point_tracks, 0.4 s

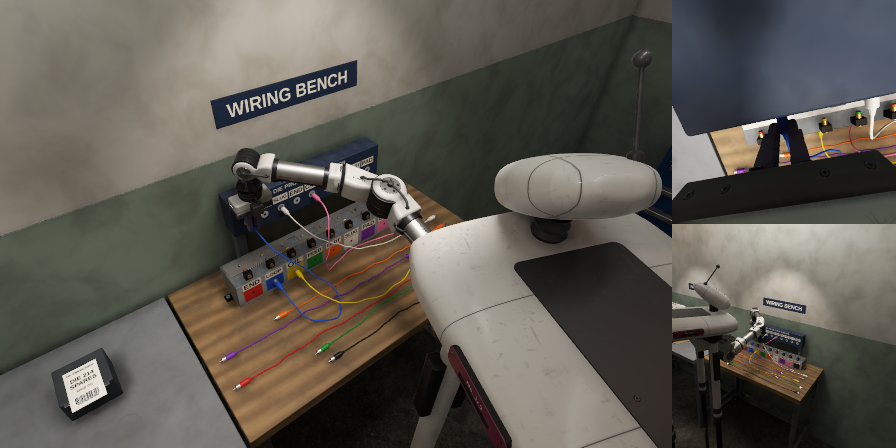R -240 4 1217, -6 69 72, 80 -40 45, 13. Base. Camera 1872, -1 -76 -65
0: (249.2, 193.8, 1.130)
1: (247.6, 226.5, 1.210)
2: (257.7, 222.0, 1.225)
base: (0.000, 0.000, 0.000)

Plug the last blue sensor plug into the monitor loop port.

0: (245.5, 190.0, 1.143)
1: (246.1, 221.7, 1.225)
2: (252.3, 219.0, 1.234)
